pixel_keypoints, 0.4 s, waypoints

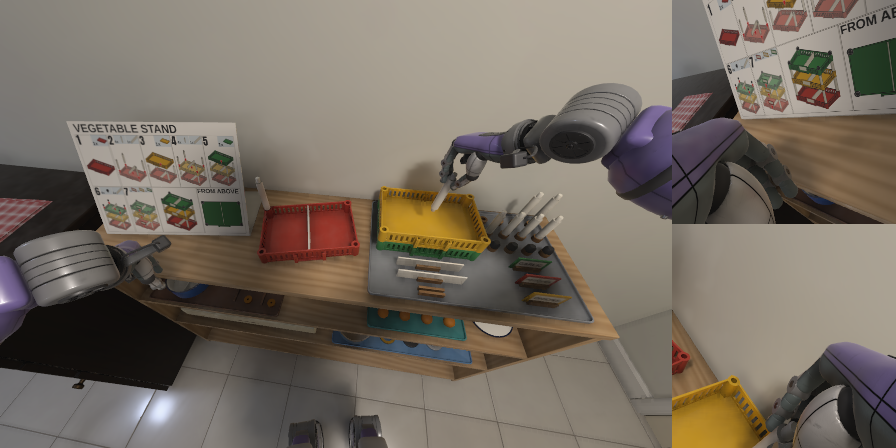R 249 -95 489, -4 54 84, -33 -80 50, 9, tips 15 34 124, 24 57 126, 6 59 125, -10 43 56. L -374 111 470, 0 65 76, 70 54 -46, 27, tips 15 -26 124, 24 -68 125, 6 -67 125, -10 -41 66. Base. Head -4 50. Camera 529, 0 -64 -76

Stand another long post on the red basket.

R566387443549458470546447459t503516494i498491497m500492496r500500500 L277528500324590497316567503t500501500i500500500m500500500r500501500 B500500500 E500500
